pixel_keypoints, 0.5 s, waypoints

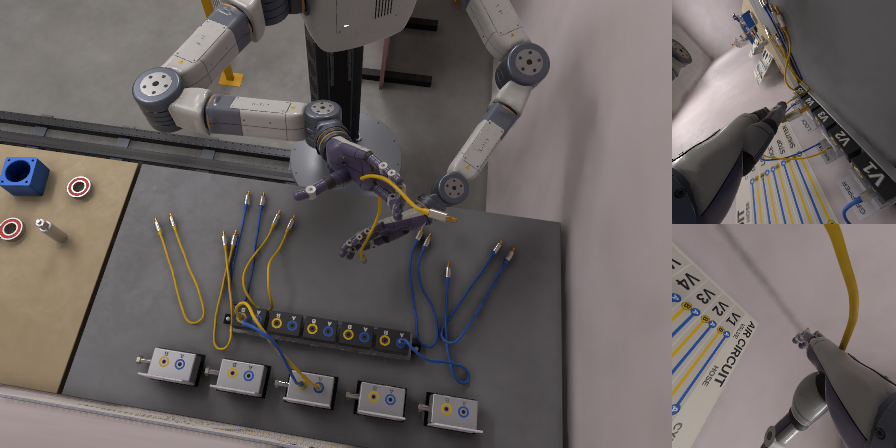R 14 -23 783, -32 68 -66, 94 18 -28, 96, tips 15 -36 107, 21 129 108, 4 130 109, -13 130 105, -30 124 85. L 103 93 1088, -24 95 -21, 97 21 -14, 16, tips 56 -101 78, 26 -124 112, 4 -140 114, -17 -137 105, -39 -117 91. Base. Camera 1184, -1 -38 -92

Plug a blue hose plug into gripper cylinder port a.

R529408500473468500543486500t500500500i500501499r499500500l500499500 L558484500550564501541561499t477536524i495583454m500600451r507600455l517579463
